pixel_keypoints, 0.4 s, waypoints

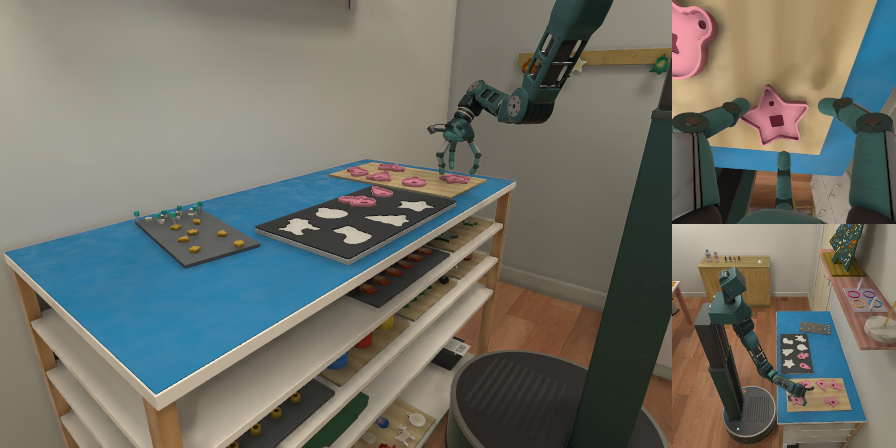R 390 -181 1327, 1 94 34, 89 -16 43, 90, tips 0 -53 153, 46 27 152, -47 27 152. Base. Camera 1115, -1 -94 -34

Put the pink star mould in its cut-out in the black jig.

R620370506602429504630422508t500501500i500500500m500500500
